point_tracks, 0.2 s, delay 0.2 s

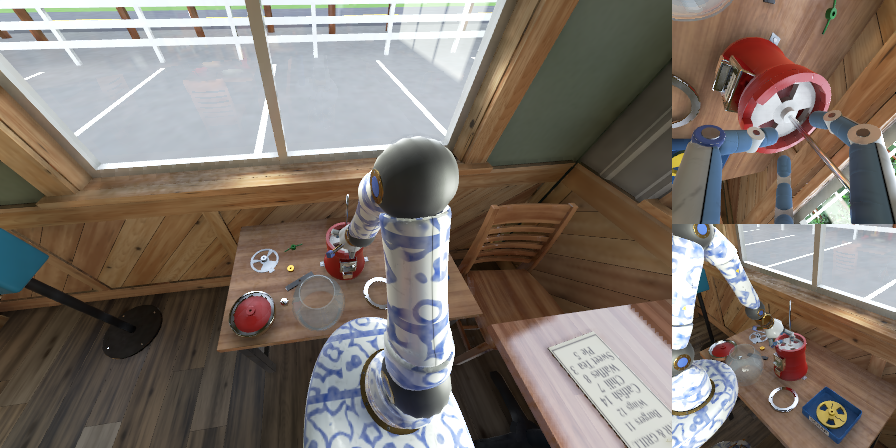R 45 60 827, -8 14 99, -10 -99 14, 49, tips 0 -16 134, 36 20 147, -36 21 147. Base. Head -7 49. Camera 883, 0 -66 -75
0: (352.2, 236.5, 0.708)
1: (348.3, 248.6, 0.822)
2: (346.2, 229.9, 0.832)
3: (0.000, -0.016, 0.134)
4: (0.036, 0.020, 0.147)
5: (-0.036, 0.021, 0.147)
base: (0.000, 0.000, 0.000)
head: (-0.121, 0.849)

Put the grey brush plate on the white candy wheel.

0: (351.8, 235.1, 0.694)
1: (348.1, 247.5, 0.808)
2: (345.8, 228.9, 0.817)
3: (0.000, -0.029, 0.133)
4: (0.028, 0.016, 0.133)
5: (-0.028, 0.016, 0.133)
